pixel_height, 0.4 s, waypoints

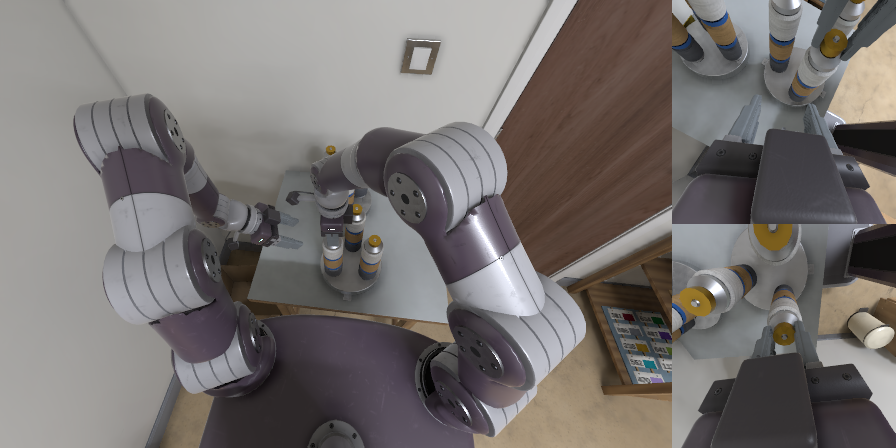R -7 603 355, 1 100 0, -2 0 -100, 31. L -111 635 381, 69 71 16, 23 1 -97, 62. Base. Camera 842, 0 84 54, 100 0 0

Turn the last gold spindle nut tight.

R332234239500502500548 L294232207500500500500 B500500500
